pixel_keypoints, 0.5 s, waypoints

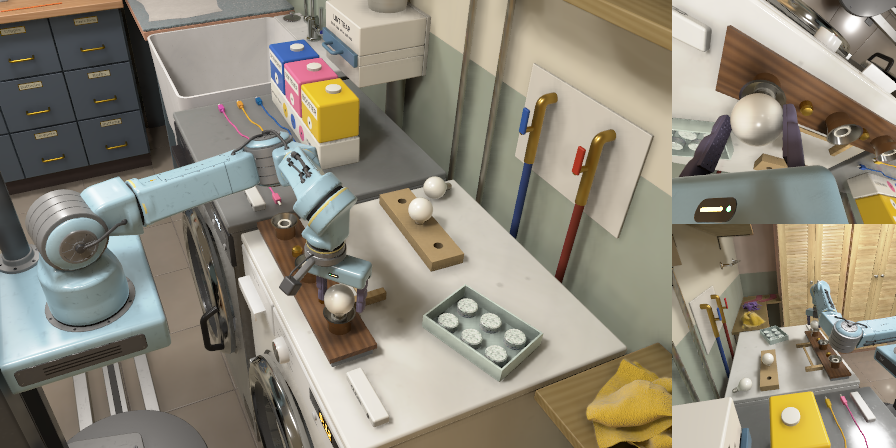R -18 122 1119, -1 79 61, -91 -26 33, 61. Base. Camera 883, 0 -79 -61

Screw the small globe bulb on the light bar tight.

R486527494509610503462604485 B500500500
